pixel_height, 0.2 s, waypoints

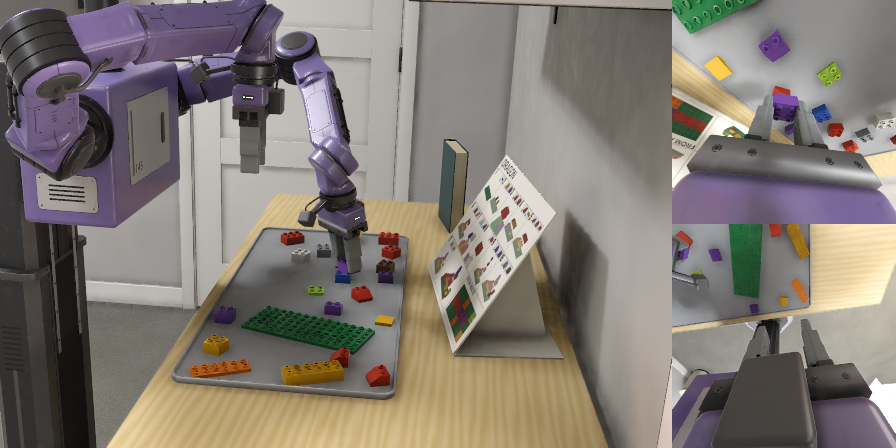R -121 310 1270, -1 100 0, -7 0 -100, 47. L 41 563 1509, 17 98 13, -59 -1 81, 31. Base. Camera 655, 1 31 95, 100 -3 0

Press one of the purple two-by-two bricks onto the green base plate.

R242189295501477504495 L339272088500485500469 B500500500
